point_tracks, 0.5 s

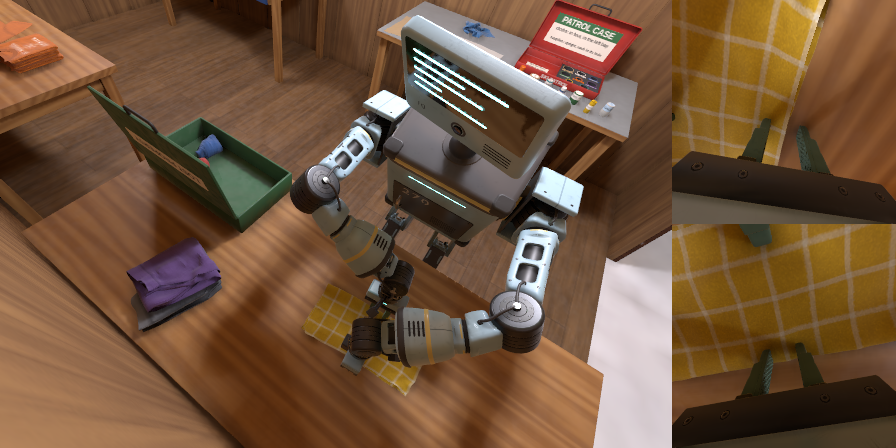R 129 270 971, -15 63 76, -87 -44 20, 33. L 50 373 888, -9 56 82, -48 69 -53, 37. Base. Camera 941, 11 -58 -81
0: (388.0, 293.2, 0.880)
1: (385.1, 315.8, 0.966)
2: (369.6, 307.2, 0.976)
10: (359.7, 345.9, 0.789)
11: (348.3, 366.0, 0.873)
12: (357.6, 347.3, 0.903)
base: (0.000, 0.000, 0.000)

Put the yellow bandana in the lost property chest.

0: (387.9, 293.5, 0.882)
1: (384.5, 315.8, 0.968)
2: (369.9, 307.7, 0.978)
10: (359.8, 345.5, 0.793)
11: (348.9, 364.7, 0.878)
12: (357.4, 347.5, 0.906)
